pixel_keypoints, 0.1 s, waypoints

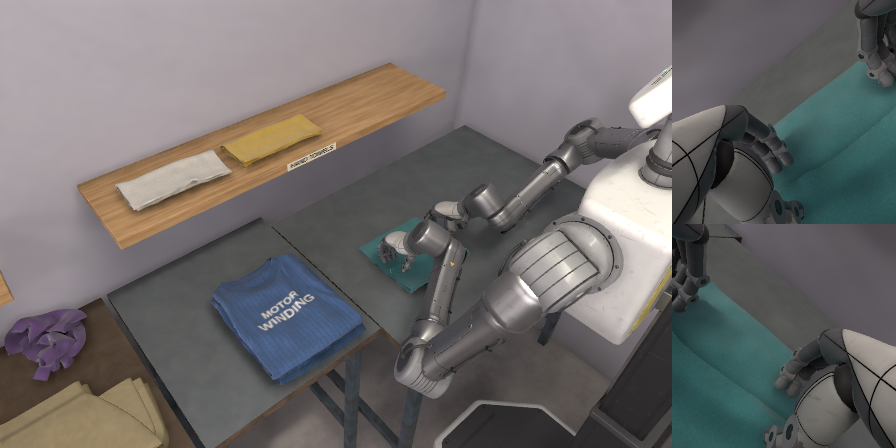R 312 35 1591, -2 73 69, -69 -51 51, 40, tips 14 23 134, 25 79 135, 7 79 135, -11 80 131. L 180 111 1509, -2 72 70, 57 58 -58, 39, tips 14 -23 134, 25 -78 135, 6 -79 135, -11 -79 131. Base. Camera 1139, 0 -74 -67

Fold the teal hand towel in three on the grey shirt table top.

R607472500609524498592507501t500499500i500500500m500500500r500500500 L565512500568566498553545501t500501500i500500500m500500500r500500500 B500499500
